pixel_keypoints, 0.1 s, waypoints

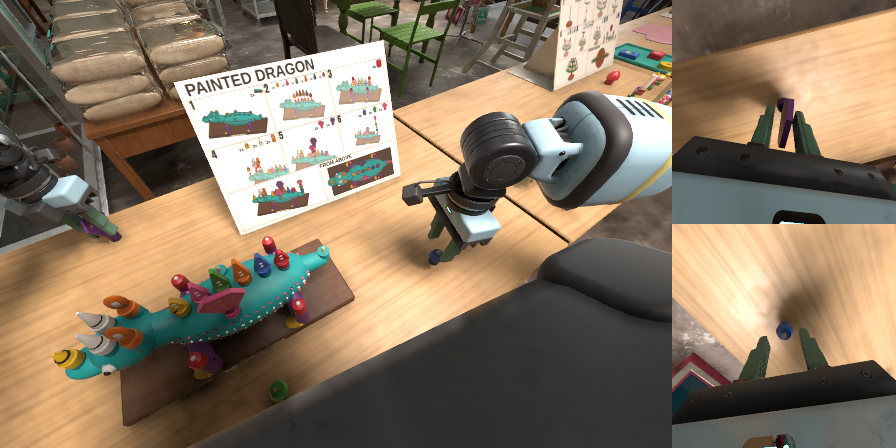R 195 38 485, 0 61 79, -22 -77 59, 42. L -481 13 538, 17 58 80, 98 -19 -6, 26. Base. Camera 473, 0 -60 -80

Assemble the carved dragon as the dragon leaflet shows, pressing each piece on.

R628463500 L206448503272506503262509501 B500500500
